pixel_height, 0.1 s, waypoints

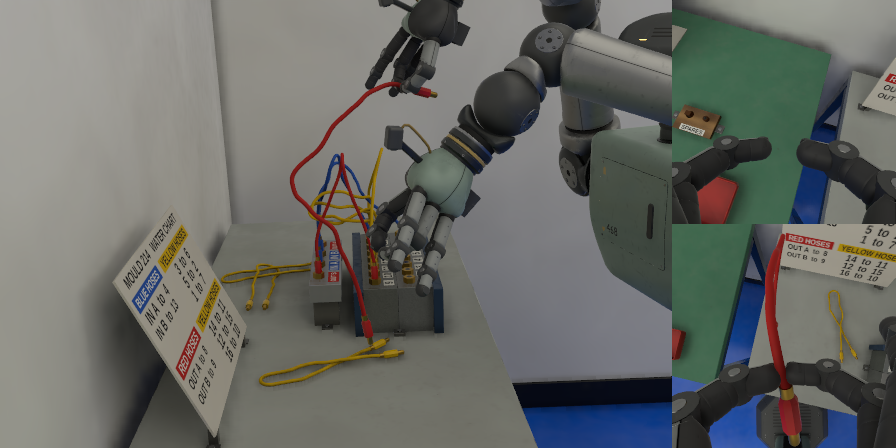R 89 177 1224, -45 88 -12, -27 -1 96, 1, tips 0 -11 127, 23 78 145, 0 8 131, -23 88 140. L 33 323 911, -69 71 -16, -23 -1 97, 17, tips 0 18 129, 23 -103 129, 0 -16 131, -23 -101 131. Base. Camera 726, -2 30 95, 100 5 0

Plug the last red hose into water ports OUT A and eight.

R399092548501499500499t500516489i500500500m500473478r500500500 L377252403500500500501t500500500i500501501r500498499 B500504498
